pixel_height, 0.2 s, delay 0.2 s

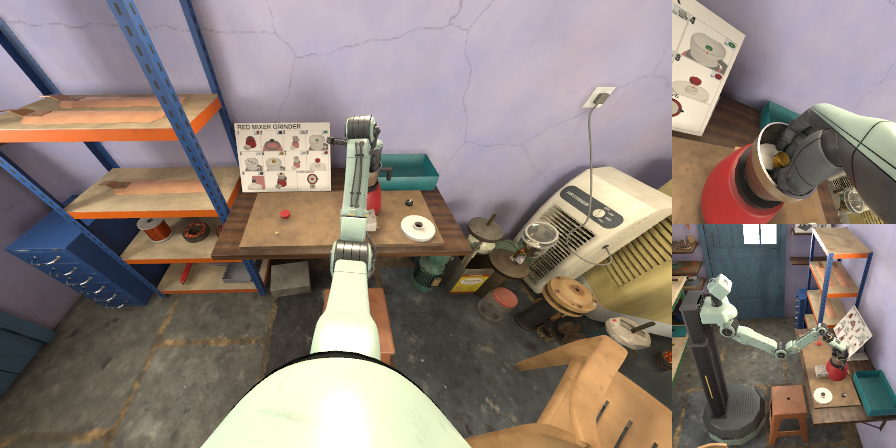R 108 465 736, 6 99 11, 38 -13 92, 28, tips 19 33 149, 31 80 150, 8 80 150, -13 48 80. Base. Head 0 46. Camera 665, 0 72 69, 100 0 0

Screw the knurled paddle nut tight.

R364168200501427502500t499500500i500500500m500501500r500500500 B500500500 E499500
